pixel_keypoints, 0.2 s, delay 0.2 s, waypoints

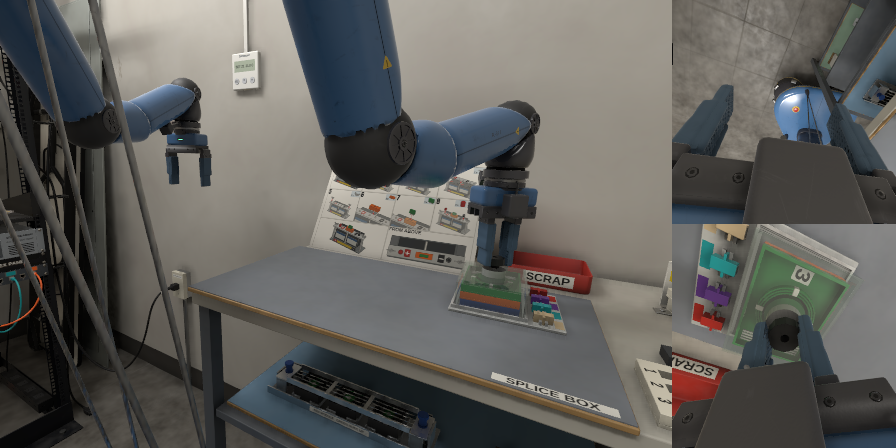R 277 58 607, -3 98 20, -99 0 -13, 29. L -394 -116 937, -3 98 20, 94 9 -32, 94. Base. Camera 261, 3 -98 -20

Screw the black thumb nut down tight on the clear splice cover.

R665448502669554478645547525 L351366501 B500500500
